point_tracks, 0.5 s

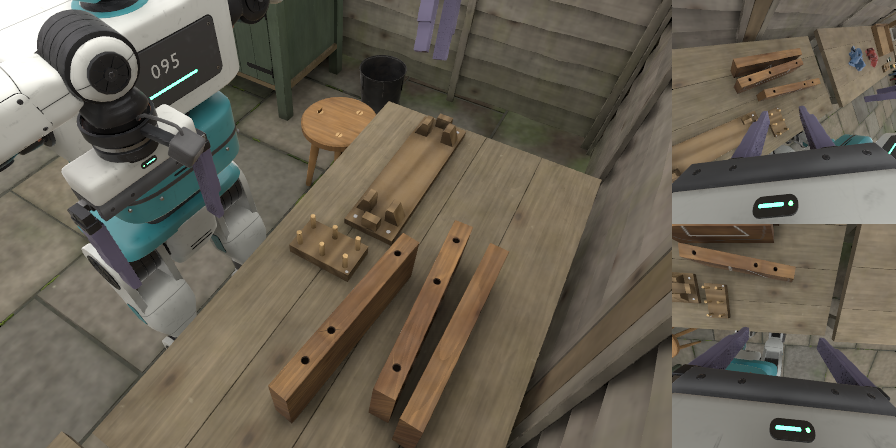R -207 21 586, 0 62 78, -60 63 -50, 128. L 162 -296 771, -16 96 23, -63 8 -77, 56. Base. Camera 1596, 0 -62 -78
0: (142.9, 172.9, 0.492)
1: (215.5, 204.0, 0.623)
2: (125.8, 278.7, 0.549)
10: (446.7, -29.7, 0.743)
11: (420.2, 42.6, 0.742)
12: (441.2, 52.3, 0.801)
base: (0.000, 0.000, 0.000)

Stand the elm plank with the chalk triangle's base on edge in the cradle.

0: (143.0, 173.2, 0.492)
1: (215.5, 204.3, 0.623)
2: (125.7, 279.0, 0.549)
10: (455.3, 20.3, 0.758)
11: (415.7, 73.1, 0.725)
12: (444.1, 97.2, 0.770)
